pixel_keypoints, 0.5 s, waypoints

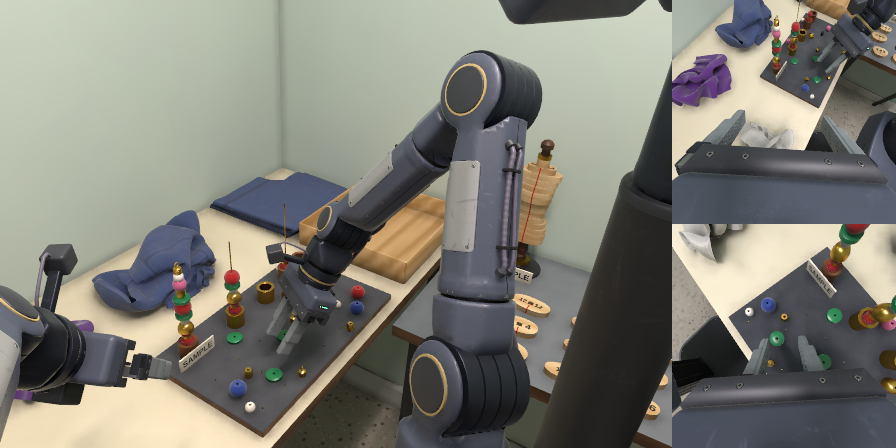R -94 192 901, -48 84 25, -42 -47 77, 41. L -258 162 619, 7 33 94, 99 9 -11, 110. Camera 1489, 3 -86 -51

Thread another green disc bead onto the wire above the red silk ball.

R478598494452703493438668493 L220691501
